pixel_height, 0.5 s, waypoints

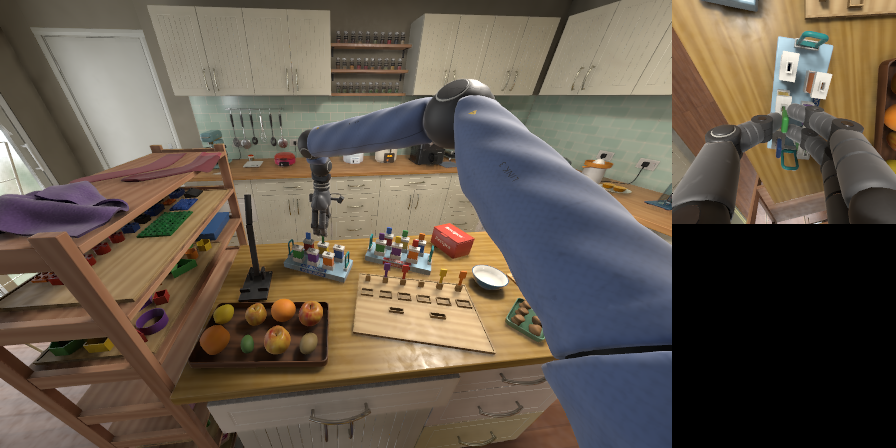R -54 478 780, 0 100 -4, -28 -4 -96, 3, tips 0 -13 176, 15 13 178, -15 12 178. Base. Head -5 30. Camera 640, 0 50 87, 100 0 0

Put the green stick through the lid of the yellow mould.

R322236132500500500497t500508497i500493497m500493497 B500500500 E501500
